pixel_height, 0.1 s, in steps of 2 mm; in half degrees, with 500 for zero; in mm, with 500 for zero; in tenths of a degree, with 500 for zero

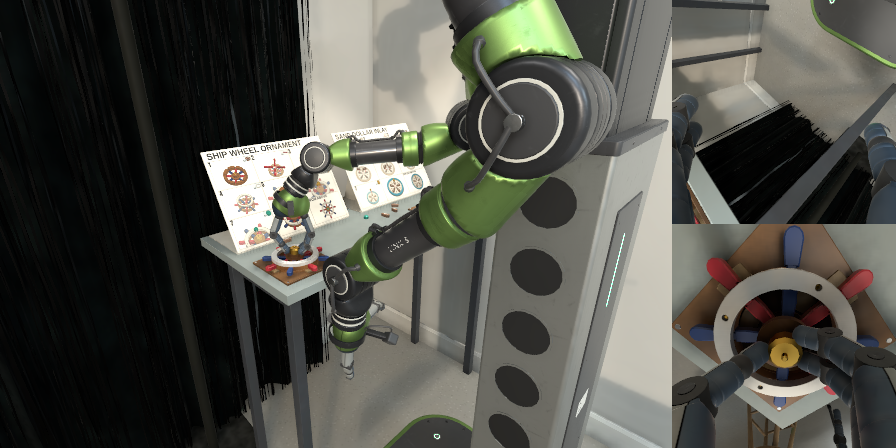R -120 379 857, -1 100 0, 100 1 9, 18, tips 0 -19 145, 12 15 146, -12 17 146. L 36 487 631, 22 72 66, -41 68 -61, 126, tips 0 75 145, 12 -74 147, -12 -74 147. Base. Camera 1225, -1 35 94, 100 4 0

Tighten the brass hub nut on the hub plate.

R293246424500496500504t500498500i500503500m500503500 L362337369 B500500500
